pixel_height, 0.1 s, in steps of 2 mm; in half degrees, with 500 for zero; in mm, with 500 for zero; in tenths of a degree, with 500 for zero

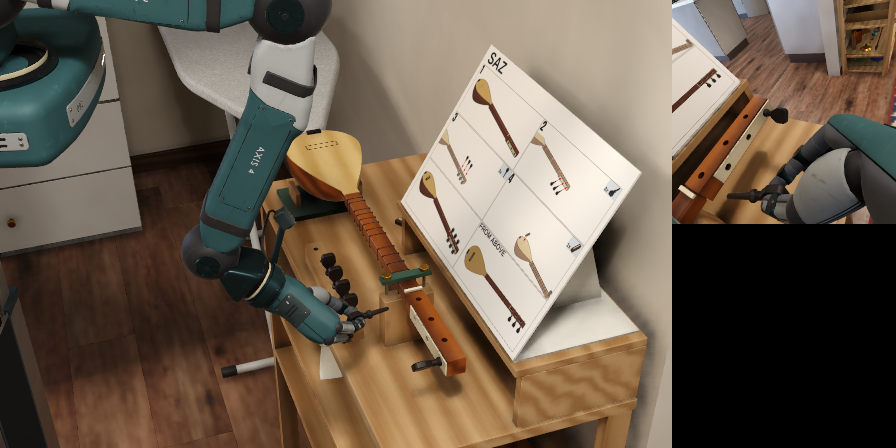R -2 850 1031, 57 57 59, 49 35 -80, 0, tips 15 37 124, 17 55 126, 7 45 62. Base. Camera 1770, -2 56 83, 100 3 0

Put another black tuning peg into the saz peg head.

R361338457526532498501t501515495i502484494m500500500
